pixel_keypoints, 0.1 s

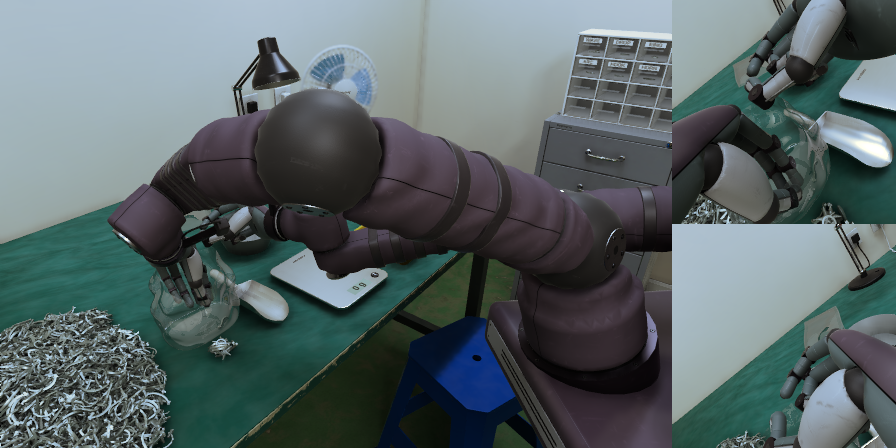R -252 16 897, -93 37 1, -18 -46 87, 5, tips 16 26 122, 17 57 123, 7 35 79, -9 32 69, -22 32 62. L -231 129 866, 21 83 52, 35 43 -83, 0, tips 15 -35 140, 22 -46 142, 4 -45 140, -12 -42 136, -28 -45 121. Camera 620, -1 -88 -47

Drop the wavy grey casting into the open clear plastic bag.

R424473500363517497364504503t500500500i500500500m500500501r500500500l500501500 Lt502484495i498511495m500503499r500499500l500500500
